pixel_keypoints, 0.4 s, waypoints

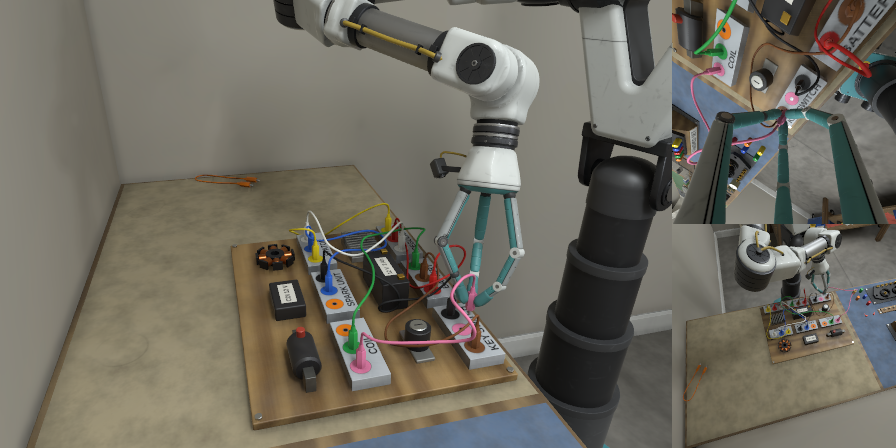R 187 99 696, -11 99 11, 96 8 27, 7, tips 0 -11 198, 7 4 199, -10 4 199. Base. Camera 474, 0 -90 -44

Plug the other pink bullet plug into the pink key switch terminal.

R642485509624612510636613507t499512496i487491495m517489493 B500499500
